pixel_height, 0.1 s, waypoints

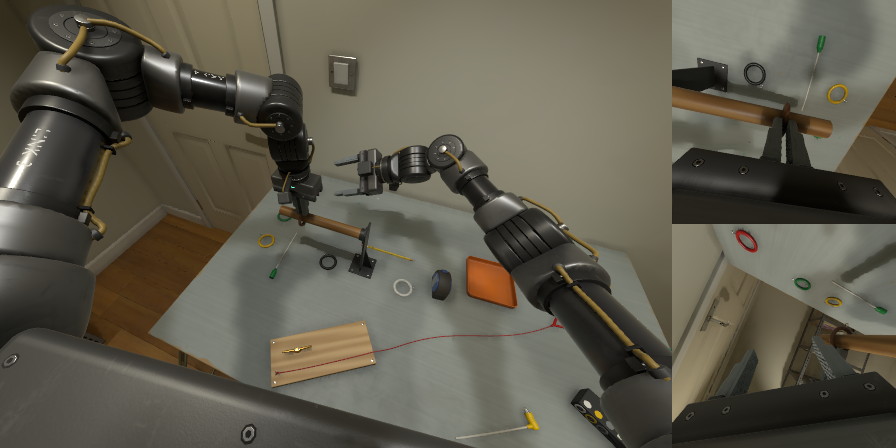R 9 439 545, -86 42 28, 0 56 -83, 77. L -89 474 453, 2 100 5, -93 0 37, 7. Camera 651, 0 76 65, 100 0 0

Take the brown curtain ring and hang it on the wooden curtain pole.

R338177212499500499500 L302209177500500500521
